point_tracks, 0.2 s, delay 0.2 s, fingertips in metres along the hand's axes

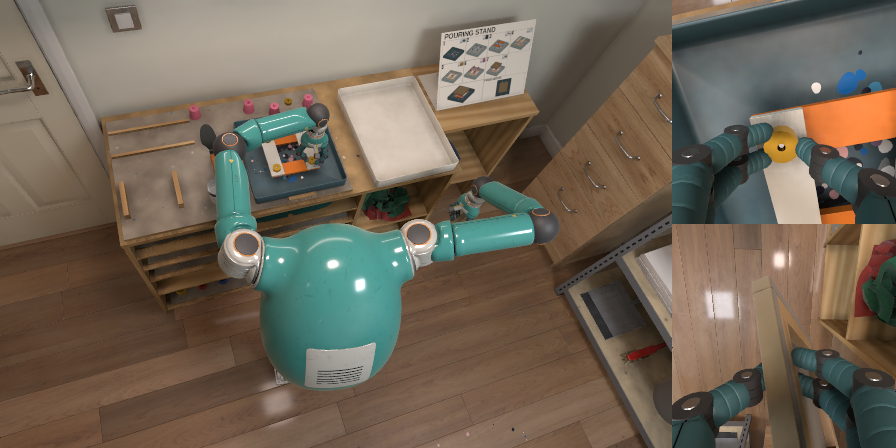R 442 -12 1757, -13 45 89, -38 -85 37, 9, tips 0 -13 144, 12 13 145, -12 11 146. L -85 -228 1691, -13 45 88, -99 1 -15, 17, tips 0 17 145, 12 -17 146, -12 -17 146. Base. Camera 1476, 13 -45 -88
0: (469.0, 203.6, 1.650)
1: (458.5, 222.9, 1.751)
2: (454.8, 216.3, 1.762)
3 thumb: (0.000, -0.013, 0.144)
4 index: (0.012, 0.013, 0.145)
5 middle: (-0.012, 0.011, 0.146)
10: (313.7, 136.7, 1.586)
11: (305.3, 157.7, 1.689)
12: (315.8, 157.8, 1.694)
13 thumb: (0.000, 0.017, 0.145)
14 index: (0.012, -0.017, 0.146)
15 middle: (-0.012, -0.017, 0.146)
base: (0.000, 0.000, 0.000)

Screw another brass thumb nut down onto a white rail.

0: (469.0, 203.6, 1.650)
1: (458.0, 221.9, 1.753)
2: (455.4, 217.1, 1.760)
3 thumb: (0.000, 0.006, 0.135)
4 index: (0.012, -0.004, 0.138)
5 middle: (-0.012, -0.003, 0.140)
10: (313.8, 136.6, 1.587)
11: (308.3, 155.6, 1.696)
12: (313.1, 159.4, 1.691)
13 thumb: (0.000, 0.001, 0.138)
14 index: (0.012, -0.004, 0.142)
15 middle: (-0.012, -0.006, 0.142)
